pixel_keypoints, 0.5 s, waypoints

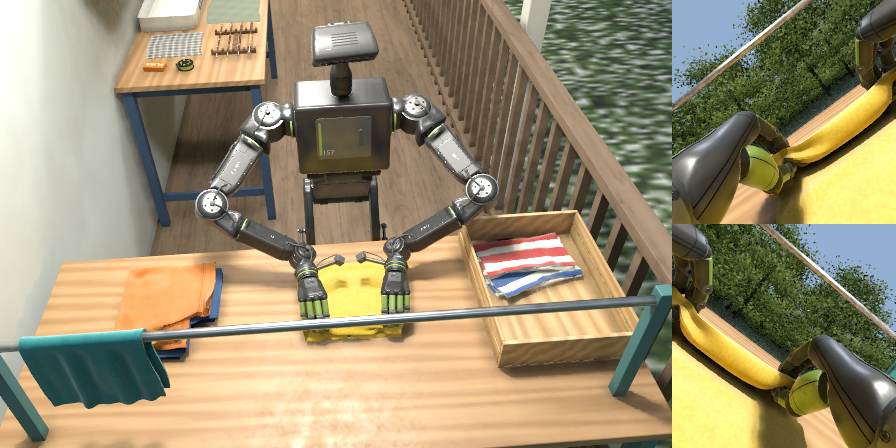R -33 275 1627, 17 98 -7, 14 -10 -98, 6, tips 16 36 123, 21 57 126, 4 55 126, -13 49 122, -28 51 109. L 138 263 1634, -6 100 -7, 10 7 99, 7, tips 16 -36 123, 21 -58 125, 3 -59 125, -13 -53 122, -28 -54 109. Base. Camera 2119, -3 -75 -66

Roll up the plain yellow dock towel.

R479586502486651499487652504t500510497i500491496m500494497r500500500l500500500 L552578501550644499550645504t499491497i500506498m500504499r500501500l500500500 B500500500
